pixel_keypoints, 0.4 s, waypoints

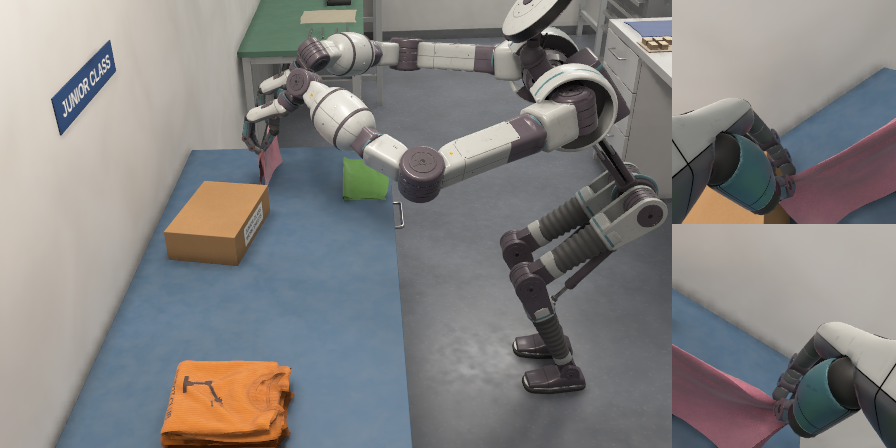R -211 -347 2422, -11 85 51, -99 -13 0, 0, tips 22 53 151, 30 68 154, 6 67 153. L -227 -231 2225, -12 85 51, 99 14 0, 0, tips 23 -51 151, 31 -68 154, 6 -64 152. Base. Camera 1892, -4 -86 -51

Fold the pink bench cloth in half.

R455289497455342497449341497t503519492i499487494m500496498 L446330496447386496441384496t501481493i499515494m500502499 B500500500
